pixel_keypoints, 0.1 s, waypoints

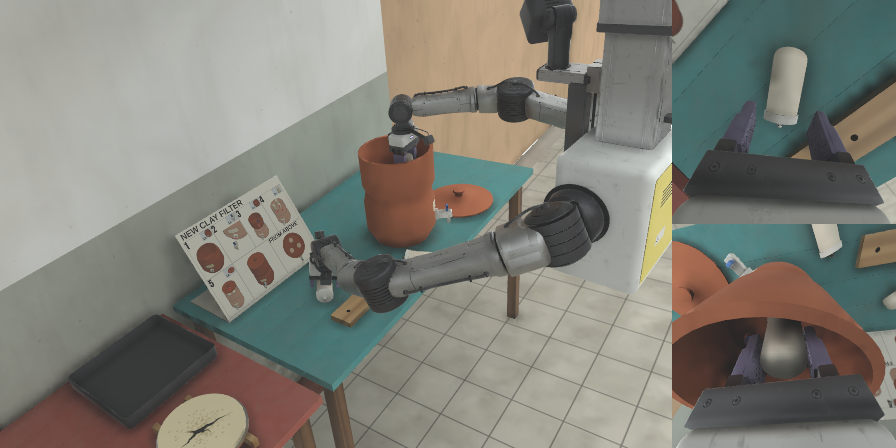R 219 -196 1812, 14 85 51, -59 48 -65, 47. L -32 165 1704, -4 54 84, 100 1 4, 64. Base. Camera 1086, -14 -85 -51

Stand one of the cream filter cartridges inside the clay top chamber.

R565358504574405502564416506 L489564523498592521478592521 B500500500
